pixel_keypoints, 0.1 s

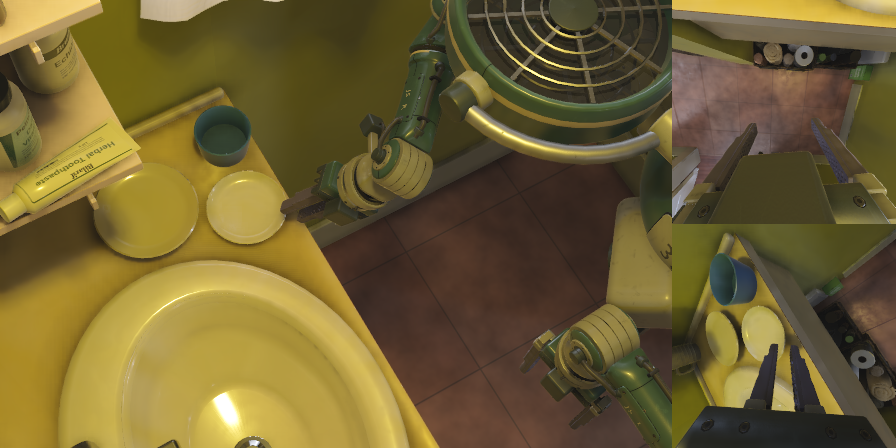R -53 -18 1433, -57 21 79, 79 41 46, 17. L 273 213 1331, -5 40 92, -63 -73 28, 80. Camera 2167, 5 -40 -92

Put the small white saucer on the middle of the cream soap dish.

R504453511443474510464491510 L739711500
